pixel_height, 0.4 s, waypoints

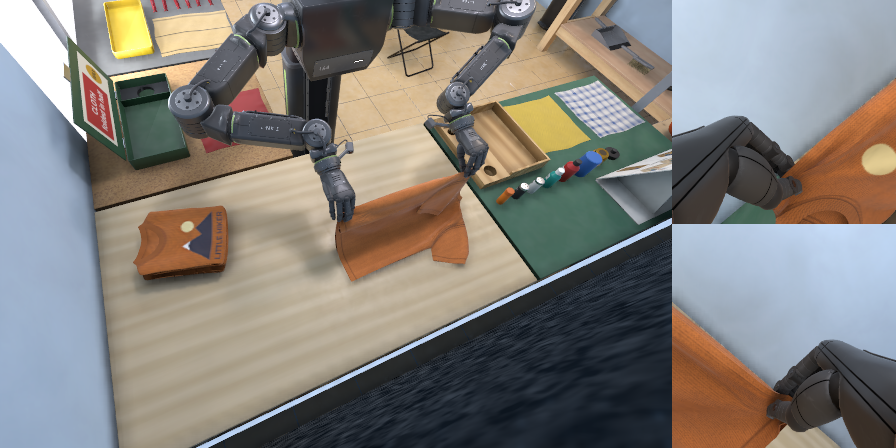R 84 667 387, 20 88 -43, 37 -48 -80, 0, tips 13 30 105, 18 41 105, 4 42 106, -10 39 103, -23 40 92. L 420 667 542, 19 88 -43, -37 47 80, 1, tips 13 -29 104, 18 -43 106, 7 -43 106, -10 -38 103, -23 -40 92. Base. Camera 819, 7 88 48, 100 -8 0

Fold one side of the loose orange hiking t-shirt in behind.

R344212143501500500501t505534481i496480489m500489494r500500500l500501500 L462171142500500500499t504466482i497519490m497511494r500500500l500499500 B500500500
